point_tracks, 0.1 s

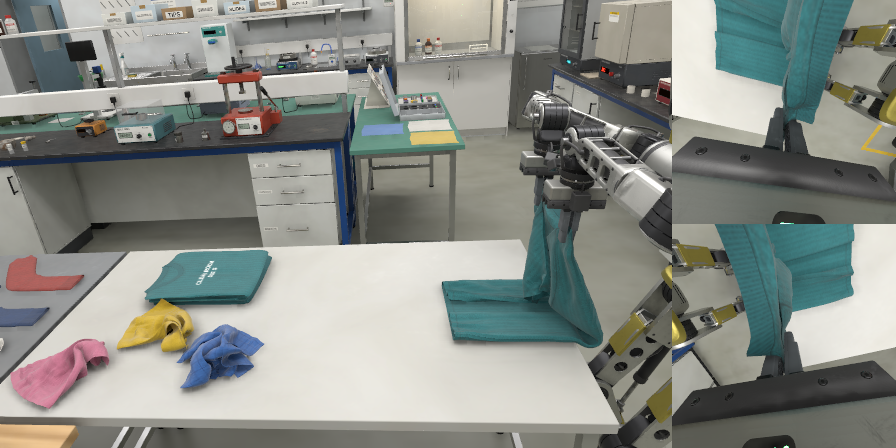R 510 -60 1215, 3 90 43, -99 -1 10, 4. L 491 26 1038, 3 90 43, 100 1 -10, 5. Base. Camera 1571, -8 -90 -42
0: (546.8, 152.8, 1.164)
1: (544.5, 199.2, 1.214)
2: (534.5, 199.1, 1.216)
10: (575.3, 182.4, 0.987)
11: (571.3, 235.2, 1.037)
12: (559.2, 235.1, 1.040)
base: (0.000, 0.000, 0.000)

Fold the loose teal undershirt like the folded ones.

0: (546.9, 152.8, 1.164)
1: (543.9, 199.2, 1.214)
2: (535.5, 199.1, 1.216)
10: (575.5, 182.3, 0.986)
11: (571.2, 235.1, 1.037)
12: (559.7, 235.0, 1.039)
base: (0.006, 0.000, 0.001)
